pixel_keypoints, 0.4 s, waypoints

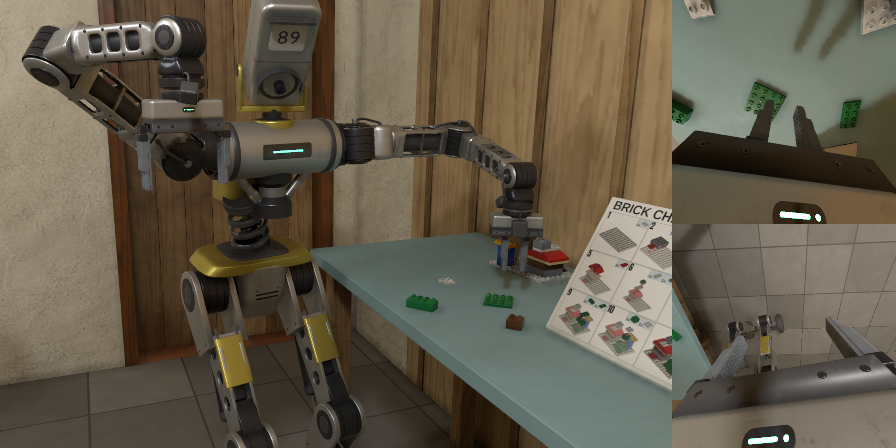R -231 -69 955, -1 97 23, -84 12 -54, 110. L 408 95 1427, -1 97 23, 100 3 -8, 29. Base. Camera 497, 1 -97 -23

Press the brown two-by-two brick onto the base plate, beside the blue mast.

R347314500 L683523391691610386667605399 B500500500
